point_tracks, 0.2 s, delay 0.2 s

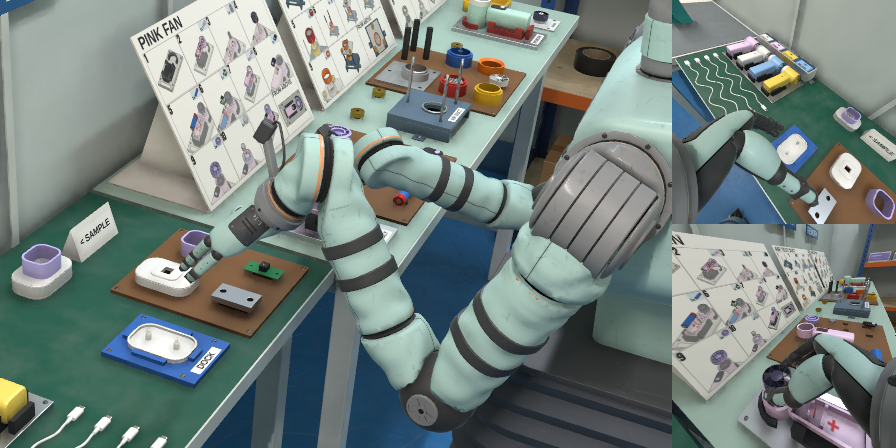R -59 -71 1769, -79 44 43, 22 -44 87, 19, tips 13 17 105, 12 60 105, 5 37 52. L -146 24 1377, -32 19 93, 69 -63 36, 81, tips 13 10 103, 18 -89 104, 3 -90 105. Base. Camera 897, 10 -86 -50
0: (358.6, 142.7, 1.718)
1: (294.6, 183.3, 1.752)
2: (300.8, 173.2, 1.786)
3: (0.013, 0.017, 0.105)
4: (0.012, 0.060, 0.105)
5: (0.005, 0.037, 0.052)
10: (239.9, 224.0, 1.265)
11: (245.7, 216.5, 1.395)
12: (186.4, 268.7, 1.359)
13: (0.013, 0.010, 0.103)
14: (0.018, -0.089, 0.104)
15: (0.003, -0.090, 0.105)
base: (0.000, 0.000, 0.000)

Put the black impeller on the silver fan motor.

0: (357.4, 148.3, 1.724)
1: (295.0, 187.1, 1.764)
2: (298.8, 180.9, 1.785)
3: (0.014, 0.028, 0.103)
4: (0.015, 0.050, 0.103)
10: (239.8, 224.0, 1.265)
11: (245.6, 216.6, 1.395)
12: (186.3, 268.7, 1.359)
